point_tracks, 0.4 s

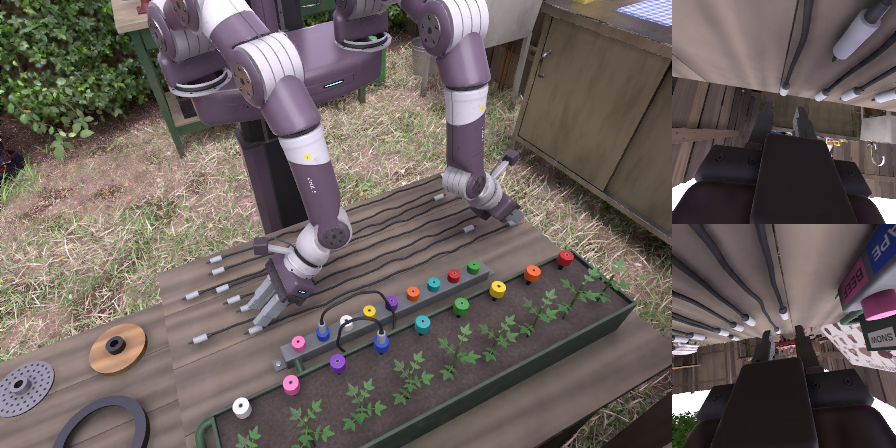R -146 167 773, -62 73 29, 41 62 -67, 31. L 401 -31 922, 70 24 67, -41 -64 65, 31. Base. Camera 706, -6 -71 -70
0: (295.9, 266.9, 0.738)
1: (255.1, 300.4, 0.791)
2: (262.6, 320.9, 0.756)
10: (487.1, 194.6, 0.841)
11: (502.8, 202.9, 0.939)
12: (518.3, 216.6, 0.906)
base: (0.000, 0.000, 0.000)

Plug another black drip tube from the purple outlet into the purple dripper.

0: (295.7, 267.6, 0.740)
1: (255.2, 301.3, 0.793)
2: (262.9, 321.6, 0.759)
10: (486.3, 194.9, 0.845)
11: (502.3, 203.3, 0.943)
12: (517.6, 217.0, 0.909)
